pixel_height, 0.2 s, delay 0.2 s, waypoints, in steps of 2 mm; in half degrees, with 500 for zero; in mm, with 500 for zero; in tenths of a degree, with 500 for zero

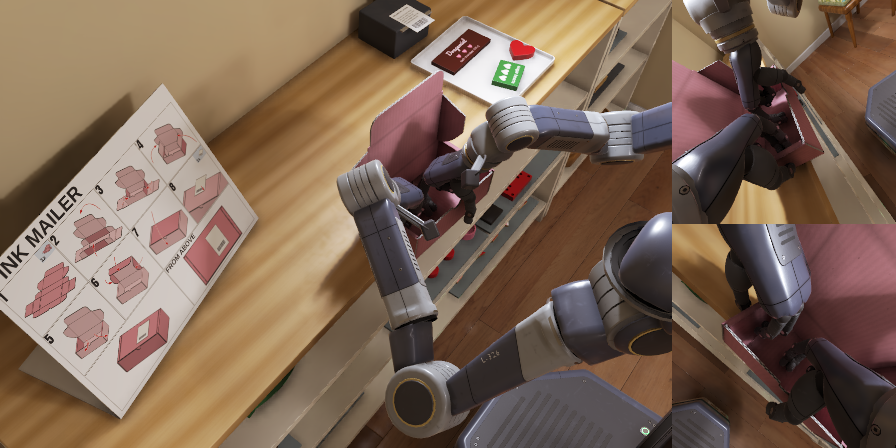R 211 992 809, 17 97 -15, -85 23 48, 57, tips 15 8 124, 23 80 125, 6 79 125, -10 41 66, -21 39 60. L 116 979 757, -8 100 3, -61 -2 -79, 19, tips 15 -31 124, 24 -64 125, 6 -65 125, -10 -40 63, -21 -39 57. Base. Camera 1816, 1 79 62, 100 -1 0

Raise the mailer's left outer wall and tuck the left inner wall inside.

R447218404498500495518t500500500i503514501m501522501r500500500l500500500 L393230419505500495481t505466484i497518494m499519492r500499495l500498496 B500500499
